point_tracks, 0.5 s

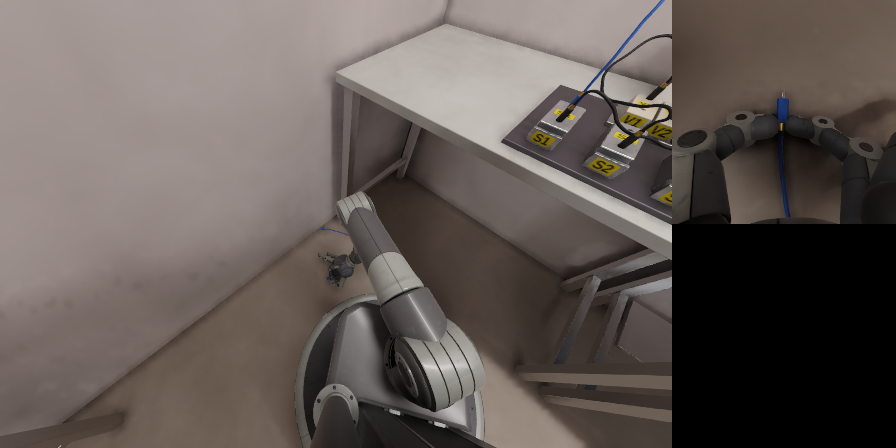R -27 277 1175, -55 56 62, -34 -83 45, 6, tips 0 -17 158, 30 125 157, 0 12 161, -30 125 156. Base. Head 13 57. Camera 1145, 0 -54 -84
0: (343.0, 265.7, 1.101)
1: (330.6, 278.1, 1.170)
2: (329.0, 273.5, 1.181)
3: (0.000, -0.017, 0.158)
4: (0.030, 0.125, 0.157)
5: (0.000, 0.012, 0.161)
6: (-0.030, 0.125, 0.156)
base: (0.000, 0.000, 0.000)
head: (0.220, 0.997)

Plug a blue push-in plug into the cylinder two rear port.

0: (343.0, 265.0, 1.096)
1: (330.4, 277.1, 1.165)
2: (329.1, 273.5, 1.174)
3: (0.000, -0.013, 0.156)
4: (0.030, 0.121, 0.160)
5: (0.000, 0.005, 0.157)
6: (-0.030, 0.121, 0.161)
